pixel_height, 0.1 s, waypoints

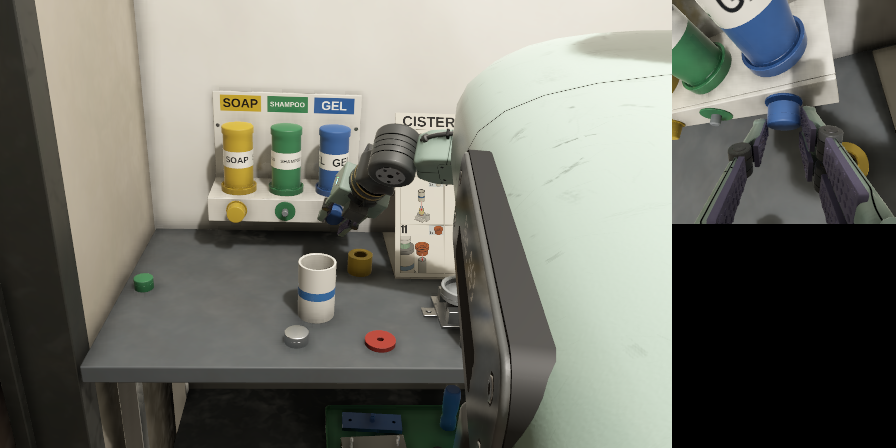R 16 420 962, -32 69 65, 92 38 4, 31. Camera 518, 2 41 91, 100 -4 0

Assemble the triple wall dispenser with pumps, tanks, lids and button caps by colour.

R336213097500500500488
